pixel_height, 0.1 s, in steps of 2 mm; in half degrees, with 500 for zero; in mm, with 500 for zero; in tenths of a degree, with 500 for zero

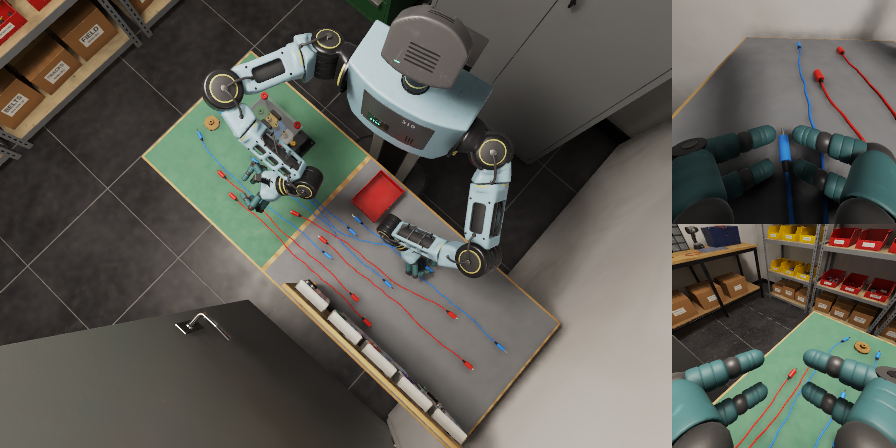R -268 1125 271, -88 47 4, 5 0 100, 33, tips 19 -24 109, 19 24 109, -19 25 110, -19 -24 110. L 318 1346 45, 67 47 -58, -65 0 -76, 13, tips 19 15 109, 19 -15 109, -19 -17 109, -19 16 109. Base. Camera 2213, 0 99 15, 100 0 0

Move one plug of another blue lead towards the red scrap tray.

R243188544500500500501t500500500i500500500m500500500r500500500 L430268438500500500510t500507500i500493500m500493501r500507501 B500500500
